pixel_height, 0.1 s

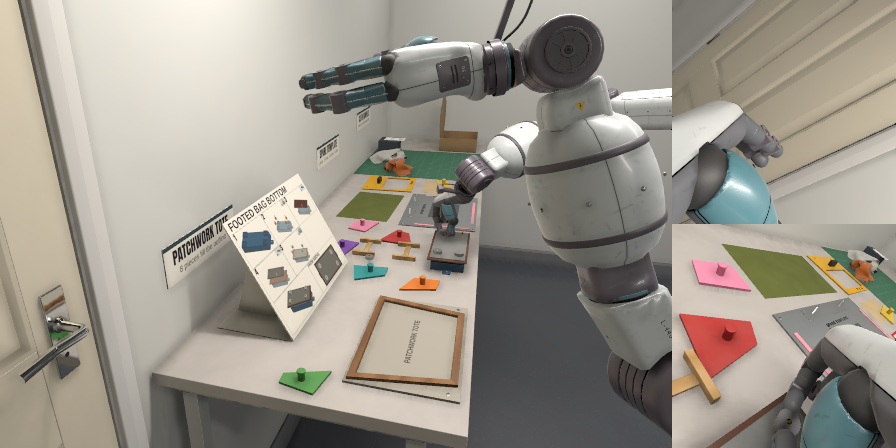R 332 590 1423, -2 100 -1, -22 1 98, 9, tips 24 36 133, 27 75 135, 9 56 79. L 19 48 671, -73 9 68, 65 -19 73, 119, tips 21 14 152, 30 -130 154, 6 -130 154. Base. Camera 636, 0 36 93, 100 1 0

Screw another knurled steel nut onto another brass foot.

R442233046501558498491t501507498i502494497m500500501 L349072588500500500500t500500500i500500500m500500500 B500500500
